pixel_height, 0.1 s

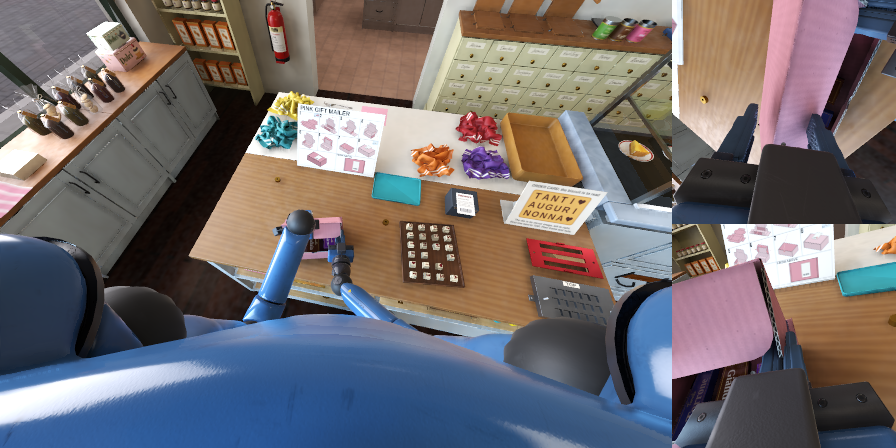R 16 816 405, -2 21 98, 100 6 0, 6. L -105 744 400, -3 90 44, 6 44 -90, 61. Base. Camera 925, 0 88 48, 100 0 0

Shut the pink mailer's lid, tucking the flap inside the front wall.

R339233110500500500494 L307222175499500500499 B500500500
